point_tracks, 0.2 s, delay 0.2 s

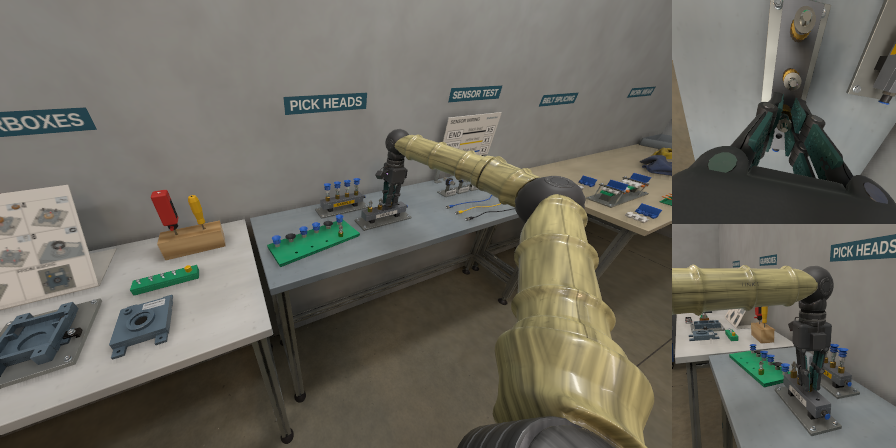R 218 -96 1009, 0 83 55, -29 -53 80, 14. Camera 1423, 0 -83 -55
0: (393.0, 170.9, 0.942)
1: (391.2, 201.2, 0.995)
2: (387.3, 197.3, 1.022)

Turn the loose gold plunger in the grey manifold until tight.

0: (393.2, 171.0, 0.942)
1: (387.4, 201.9, 0.990)
2: (390.9, 196.7, 1.027)
